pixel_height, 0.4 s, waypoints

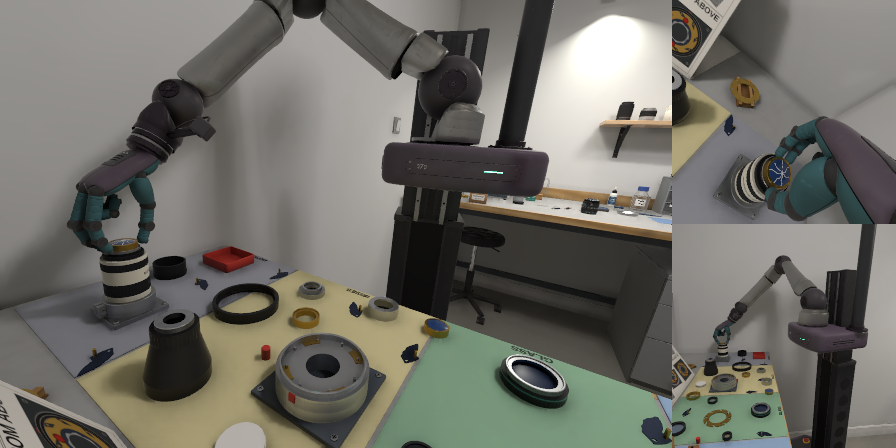R -313 161 432, 0 100 0, -52 0 -86, 37, tips 15 20 124, 24 72 125, 6 72 125, -10 40 66, -22 39 60. Base. Camera 281, 2 26 97, 100 -6 0

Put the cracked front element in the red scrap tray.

R122238120500500500482t500507499i500495499m500495499r500500499l500500498
